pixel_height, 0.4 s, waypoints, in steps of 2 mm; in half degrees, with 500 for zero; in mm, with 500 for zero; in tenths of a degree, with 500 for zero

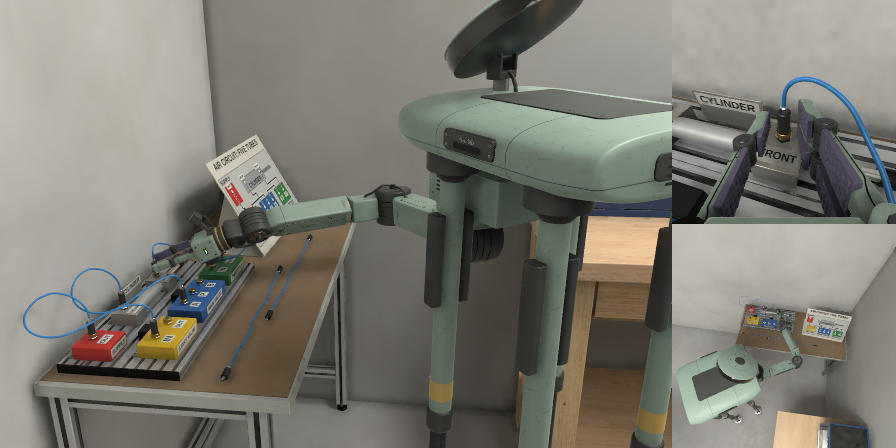R -438 576 1376, -93 34 -11, -12 0 99, 28. Base. Camera 1462, -1 33 94, 100 2 0

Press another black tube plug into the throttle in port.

R168259447500501500500
